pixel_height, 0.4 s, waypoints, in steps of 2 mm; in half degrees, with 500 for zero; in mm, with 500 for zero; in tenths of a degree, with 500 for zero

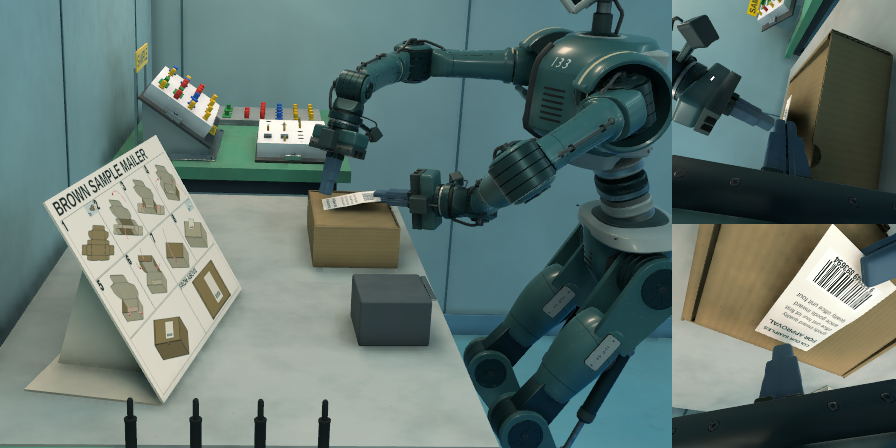R 1 486 1791, -22 94 -26, 76 0 -65, 0. L 110 497 1788, -90 9 43, 11 99 2, 0. Base. Camera 1398, 1 30 95, 100 -4 0

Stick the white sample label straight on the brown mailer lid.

R325192452500500501500 L380195451500500500499 B500500500
